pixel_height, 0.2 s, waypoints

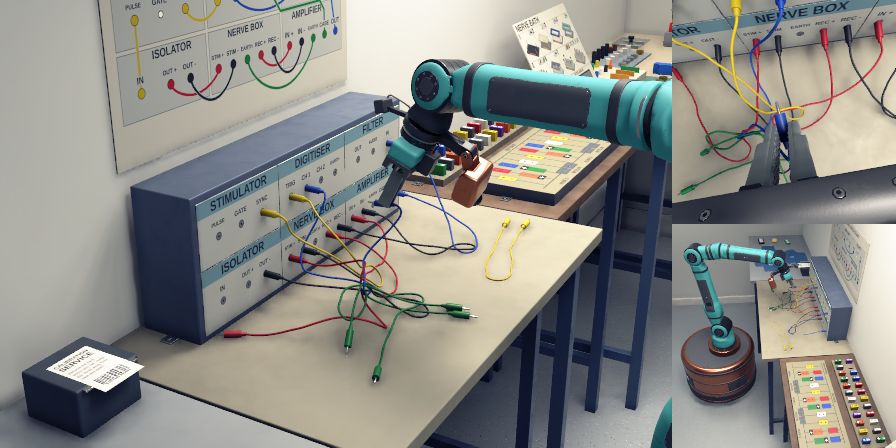R 80 571 1507, -39 90 18, 42 0 91, 10. Camera 760, -1 38 93, 100 2 0

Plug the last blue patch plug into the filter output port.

R396179197501506501490
